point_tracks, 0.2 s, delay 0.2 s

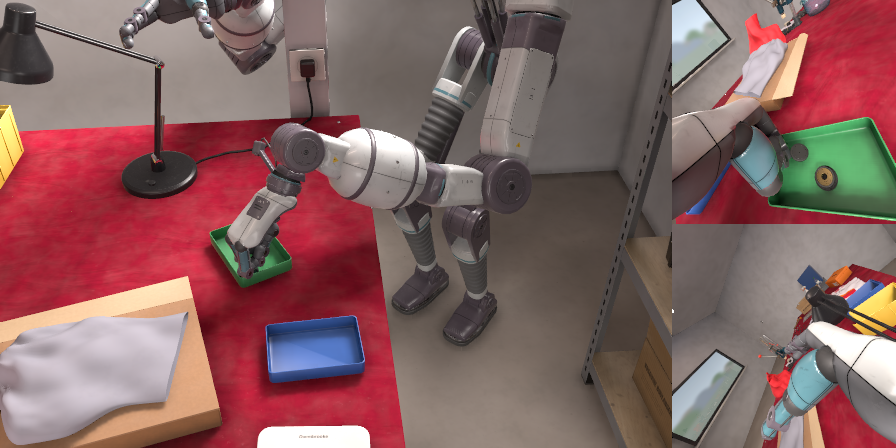R -298 -340 1329, -1 71 -71, -100 2 3, 119, tips 21 -14 152, 30 130 154, 6 130 154. L -153 86 1424, 2 78 62, 62 -50 61, 0, tips 30 -54 100, 26 -58 153, 8 -54 93. Camera 984, -3 -78 -63
0: (177.4, -2.7, 1.413)
1: (205.7, 29.9, 1.326)
2: (127.8, 32.1, 1.331)
3: (0.021, -0.014, 0.152)
4: (0.030, 0.130, 0.154)
5: (0.006, 0.130, 0.154)
10: (248.6, 218.8, 1.350)
11: (258.1, 265.7, 1.430)
12: (250.9, 271.4, 1.418)
13: (0.030, -0.054, 0.100)
14: (0.026, -0.058, 0.153)
15: (0.008, -0.054, 0.093)

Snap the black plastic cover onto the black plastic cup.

0: (177.2, -2.6, 1.413)
1: (205.6, 30.0, 1.326)
2: (127.7, 32.2, 1.331)
5: (0.006, 0.130, 0.155)
10: (246.7, 217.8, 1.353)
11: (256.4, 264.6, 1.434)
12: (249.2, 270.3, 1.421)
14: (0.027, -0.054, 0.151)
15: (0.009, -0.054, 0.093)
